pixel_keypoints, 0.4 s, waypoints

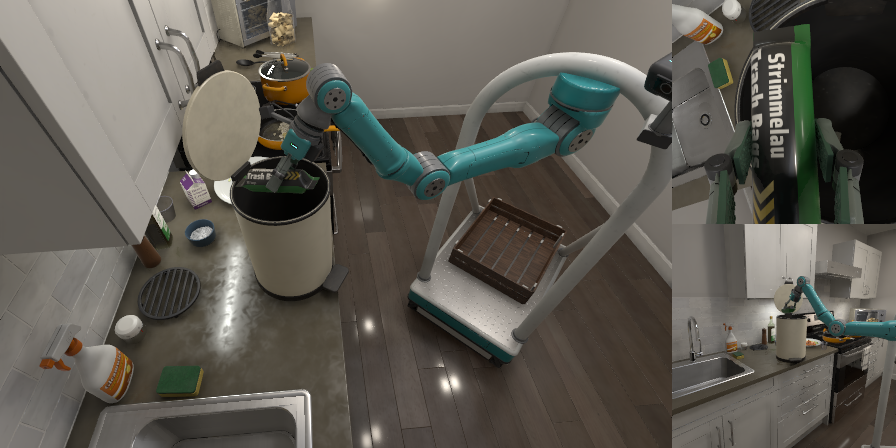R -129 -100 791, -50 68 54, 27 -47 84, 49. Camera 1831, -1 -67 -74

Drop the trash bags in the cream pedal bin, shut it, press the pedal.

R467391603436459584453438603
